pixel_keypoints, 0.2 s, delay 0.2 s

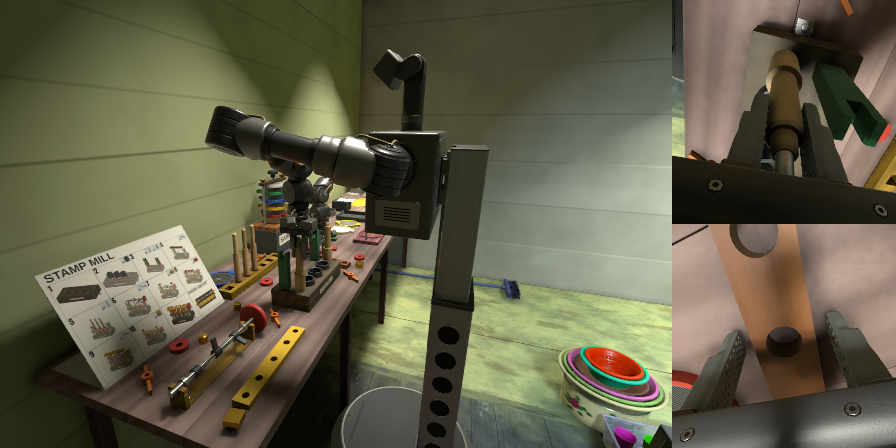R -72 151 1471, -1 96 29, -50 25 -83, 64. L -119 98 1053, -1 96 29, -94 -11 33, 24. Base. Camera 591, 1 -96 -29

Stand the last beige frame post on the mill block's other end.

R483512500 L462490499460543496466544503 B500500500
